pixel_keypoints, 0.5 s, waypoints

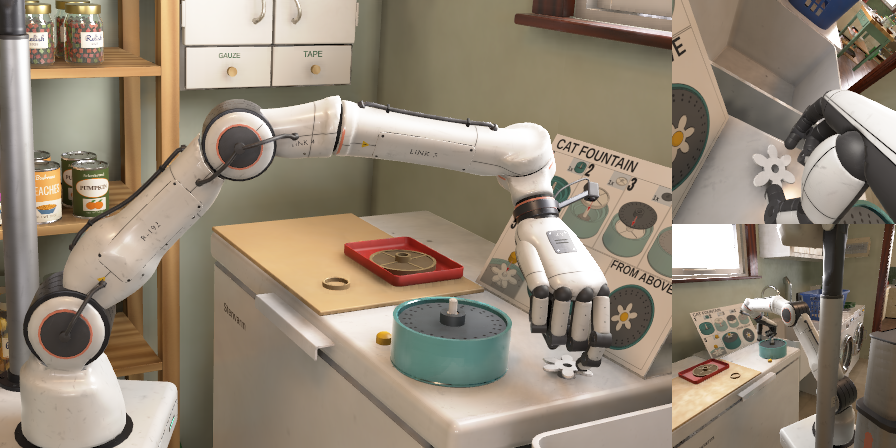R 327 185 1418, -3 96 29, 32 28 -91, 36, tips 22 27 164, 21 106 166, 9 62 105, -14 57 94, -30 55 84. Base. Camera 596, 4 -96 -28

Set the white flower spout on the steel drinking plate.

R737595504721705499736721509t502513491i502488491m500500499r500500500l500500500
